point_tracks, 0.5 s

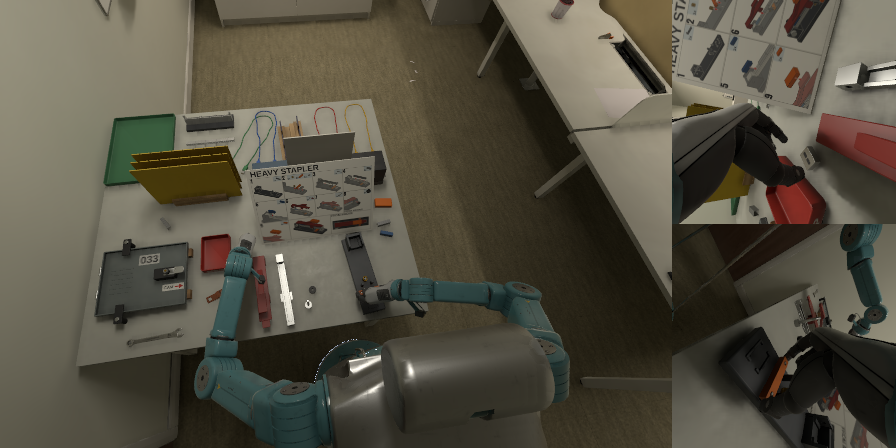R 116 228 1089, -16 0 99, -96 22 -15, 46, tips 15 6 125, 15 89 126, 6 44 63. L -325 91 1108, -45 28 85, -23 88 -42, 28, tips 15 -17 125, 16 -76 125, 6 -43 75. Base. Camera 1966, 5 -42 -91
0: (379.2, 297.8, 0.971)
1: (378.0, 287.3, 1.094)
2: (359.7, 292.2, 1.084)
3: (0.015, 0.006, 0.125)
4: (0.015, 0.089, 0.126)
5: (0.006, 0.044, 0.063)
10: (249.2, 241.1, 1.007)
11: (239.1, 255.6, 1.098)
12: (243.9, 243.0, 1.118)
13: (0.015, -0.017, 0.125)
14: (0.016, -0.076, 0.125)
15: (0.006, -0.043, 0.075)
base: (0.000, 0.000, 0.000)

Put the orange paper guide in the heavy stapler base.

0: (379.1, 298.0, 0.974)
1: (379.1, 287.2, 1.098)
2: (358.4, 292.7, 1.086)
3: (0.015, -0.001, 0.125)
4: (0.015, 0.094, 0.125)
5: (0.006, 0.044, 0.064)
